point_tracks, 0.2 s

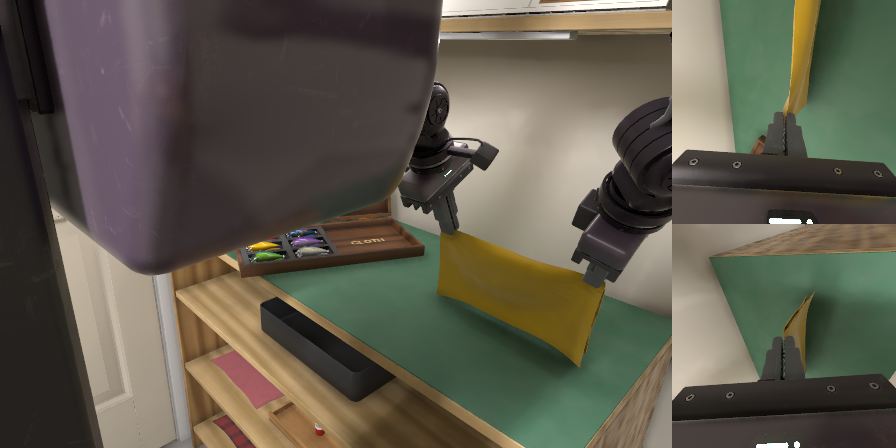R 318 61 565, 14 62 77, -69 62 -37, 2. L 177 0 725, 35 73 59, -69 62 -37, 2. Base. Camera 1202, 1 -93 -36
0: (630.0, 210.1, 0.472)
1: (600.0, 266.9, 0.569)
2: (591.4, 278.8, 0.561)
10: (431.0, 161.0, 0.654)
11: (443.8, 227.4, 0.721)
12: (452.3, 218.7, 0.729)
base: (0.000, 0.000, 0.000)

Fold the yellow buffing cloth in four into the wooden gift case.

0: (611.1, 241.0, 0.459)
1: (584.6, 292.0, 0.557)
2: (576.3, 303.7, 0.550)
10: (412.9, 181.5, 0.642)
11: (429.7, 245.4, 0.710)
12: (437.6, 236.8, 0.717)
